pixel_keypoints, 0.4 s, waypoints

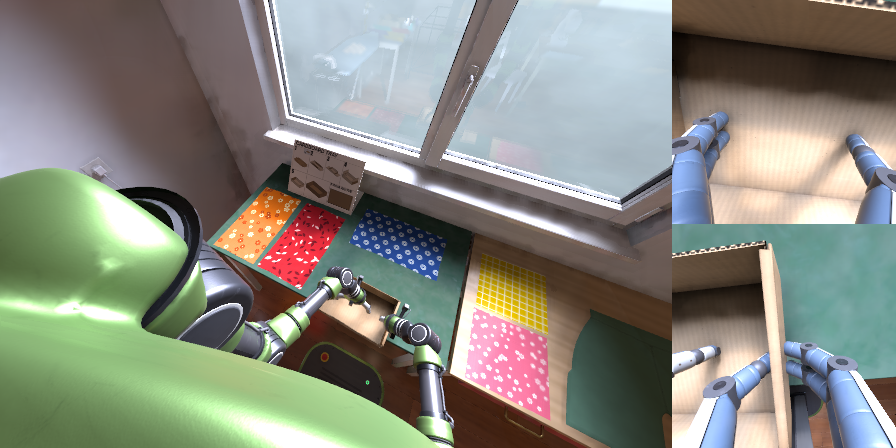R 220 404 899, 6 38 92, 87 43 -23, 4, tips 0 -14 147, 12 7 145, -12 7 145. L 71 342 970, -2 55 83, 88 40 -24, 126, tips 0 76 141, 12 -68 147, -12 -68 147. Base. Camera 1010, 0 -57 -82

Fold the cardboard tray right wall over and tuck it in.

R556648508552648503554650505t500520491i500488494m500488494 L517604507530629504499605507t500501501i500500499m500500499 B500500500
